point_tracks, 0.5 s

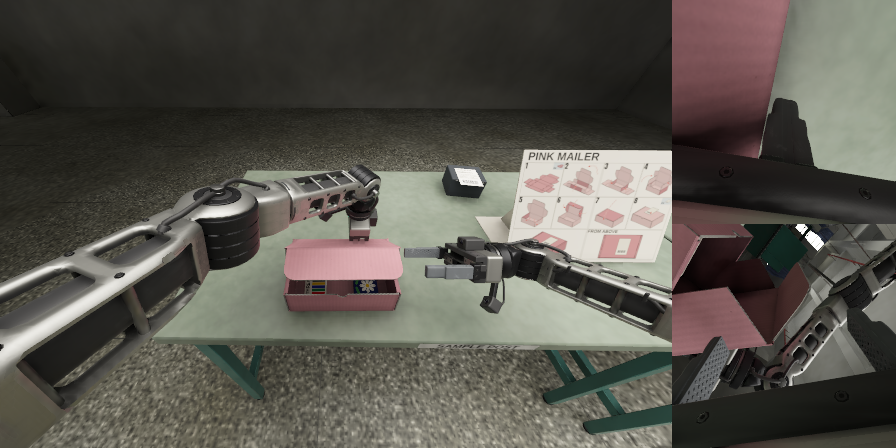R 161 71 445, -100 0 0, 1 13 -99, 110. L 55 42 645, 0 60 80, 0 -80 60, 0. Base. Head 0 43. Camera 528, 0 -73 -68
0: (481.0, 259.6, 0.445)
1: (408.1, 251.3, 0.509)
2: (433.2, 271.5, 0.380)
10: (357.9, 210.0, 0.550)
11: (354.5, 234.9, 0.651)
12: (354.9, 240.9, 0.639)
base: (0.000, 0.000, 0.000)
head: (0.000, 0.751)

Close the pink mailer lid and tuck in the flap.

0: (479.0, 256.0, 0.451)
1: (409.2, 233.5, 0.499)
2: (428.2, 284.5, 0.400)
10: (358.0, 210.2, 0.550)
11: (354.6, 234.9, 0.652)
12: (355.0, 240.9, 0.640)
head: (0.001, 0.749)
